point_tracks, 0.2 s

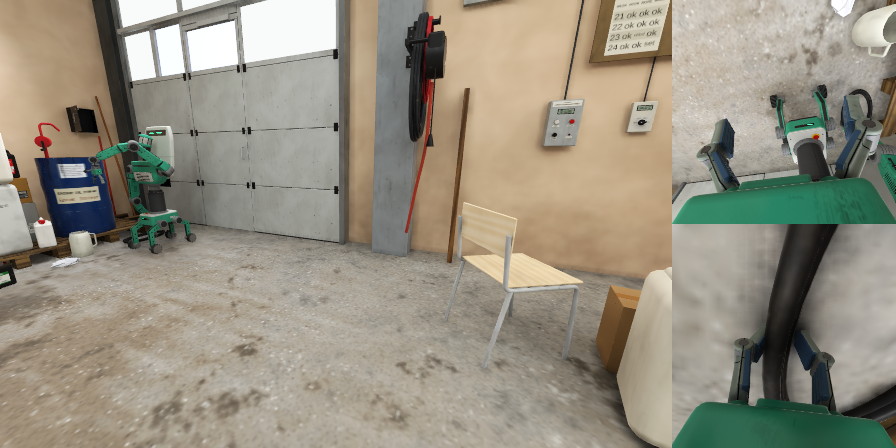R -2328 161 3602, -2 97 23, -96 -9 28, 30. L -2219 -379 2623, 1 97 25, -91 -10 40, 116. Base. Camera 1068, 0 -97 -25
0: (152.8, 226.5, 3.574)
1: (155.5, 235.8, 3.595)
2: (152.5, 235.4, 3.609)
10: (95.4, 169.5, 2.593)
11: (94.1, 182.2, 2.650)
12: (102.4, 182.8, 2.597)
base: (0.000, 0.000, 0.000)

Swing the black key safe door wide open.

0: (153.0, 226.2, 3.577)
1: (155.2, 235.3, 3.604)
2: (154.0, 235.1, 3.611)
10: (95.3, 169.5, 2.593)
11: (94.1, 182.3, 2.650)
12: (102.4, 182.8, 2.596)
